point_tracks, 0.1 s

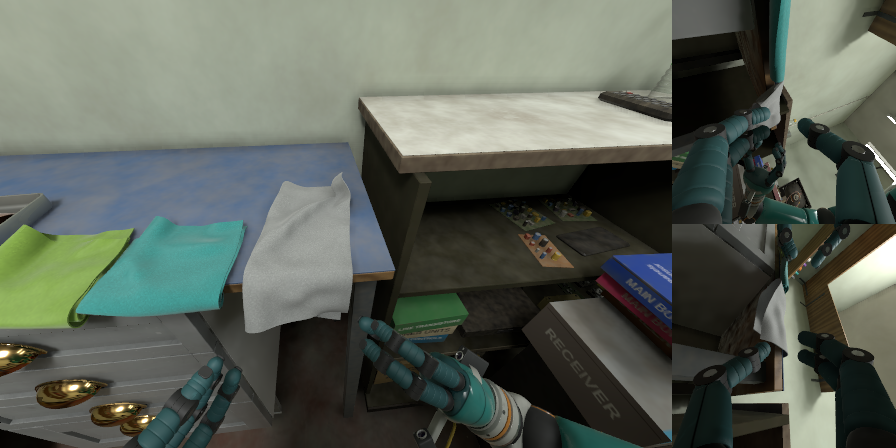R 45 128 280, -83 -56 -1, 8 -9 -99, 30, tips 0 -24 145, 12 23 147, -12 23 146. L -119 149 224, 47 -79 39, 5 -42 -91, 30, tips 0 24 145, 12 -23 146, -12 -23 147. Base. Head -6 40. Camera 1053, 0 -77 -64
0: (457.6, 388.4, 0.281)
1: (368.8, 324.8, 0.305)
2: (378.9, 340.3, 0.255)
3: (0.000, -0.024, 0.145)
4: (0.012, 0.023, 0.147)
5: (-0.012, 0.023, 0.146)
10: (99.3, 550.9, 0.177)
11: (195.8, 386.4, 0.202)
12: (219.1, 376.8, 0.247)
13: (0.000, 0.024, 0.145)
14: (0.012, -0.023, 0.146)
15: (-0.012, -0.023, 0.147)
base: (0.000, 0.000, 0.000)
head: (-0.099, 0.698)

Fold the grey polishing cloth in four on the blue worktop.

0: (456.2, 384.7, 0.283)
1: (368.2, 321.8, 0.307)
2: (378.1, 336.6, 0.257)
10: (99.4, 550.7, 0.177)
11: (196.0, 386.3, 0.202)
12: (219.2, 376.7, 0.247)
15: (-0.012, -0.023, 0.146)
